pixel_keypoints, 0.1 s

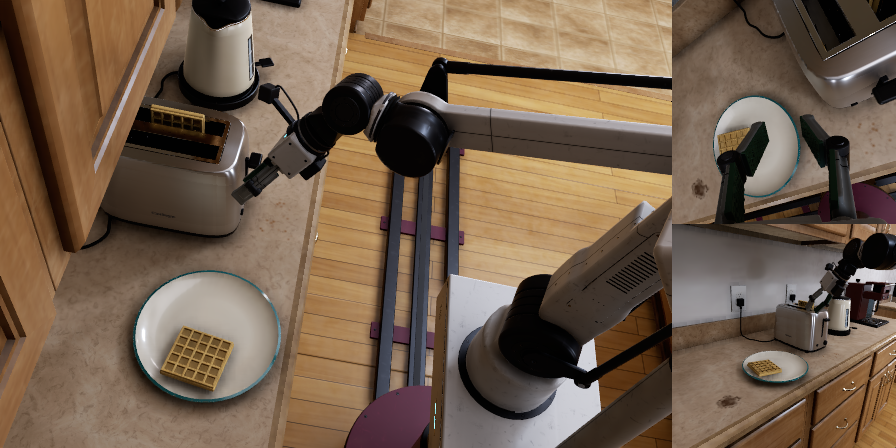R -147 -58 1151, -69 46 56, 29 -53 80, 36. Camera 1130, 16 -58 -80

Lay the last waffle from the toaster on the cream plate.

R452340520396403521406374517
